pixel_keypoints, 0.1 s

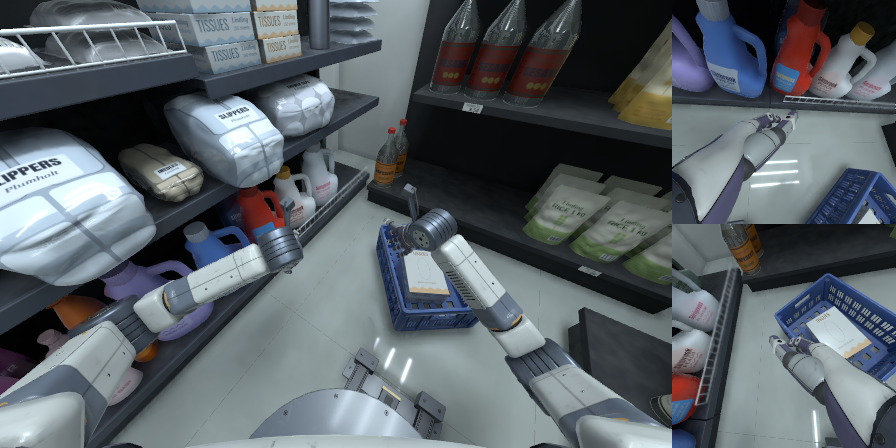R 122 54 671, -73 32 61, 63 -6 78, 31, tips 69 87 87, 31 129 110, 6 138 117, -21 130 111, -45 109 97. L -71 78 647, 61 16 78, 79 -12 -60, 30, tips 68 -88 86, 32 -128 110, 6 -138 116, -21 -129 112, -45 -109 96. Base. Head 0 45. Camera 873, 0 -71 -71

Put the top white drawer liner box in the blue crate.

R577507501534527495544524506t500501499i500501499m500500500r499499500l500500501 L441534501480538505470539497t499499500i500499499m500501501r501500500l500500500 B482512535 E500500
